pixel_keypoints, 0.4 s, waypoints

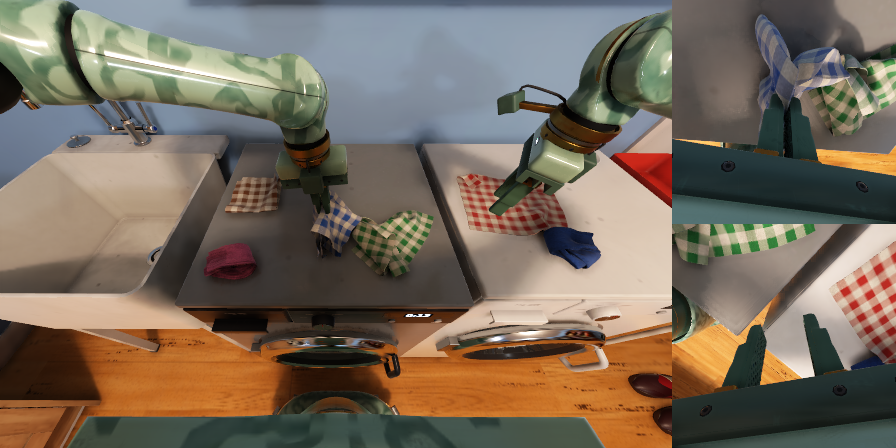R 290 -43 392, -10 57 82, 55 -65 52, 37. L -25 -35 449, 12 62 77, 99 -6 -11, 4. Base. Head 0 52. Camera 1297, 0 -62 -79

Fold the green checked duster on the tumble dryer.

R726373499 L440417566471482544464484547 B500500500 E501500
